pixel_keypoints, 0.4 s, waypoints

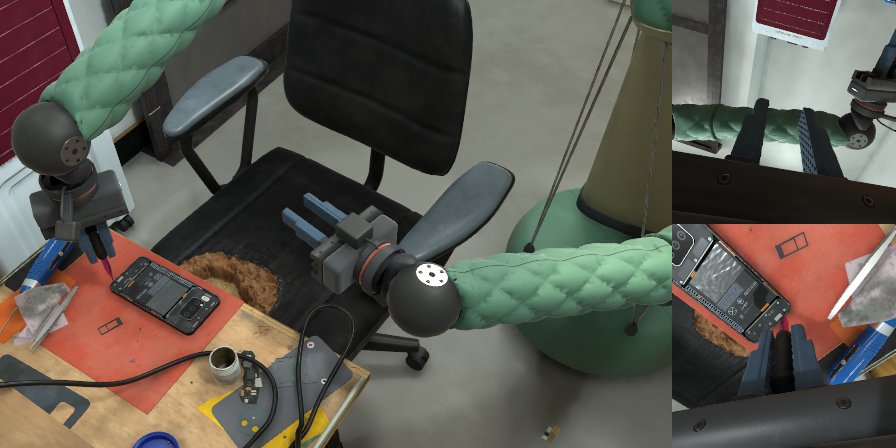R -338 38 949, 2 67 74, -90 33 -28, 15. L -45 -17 878, -72 -51 47, -70 54 -48, 28. Camera 817, -1 -67 -74

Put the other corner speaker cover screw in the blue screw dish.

R238449498270540491258535506 L532551500452494500478465500
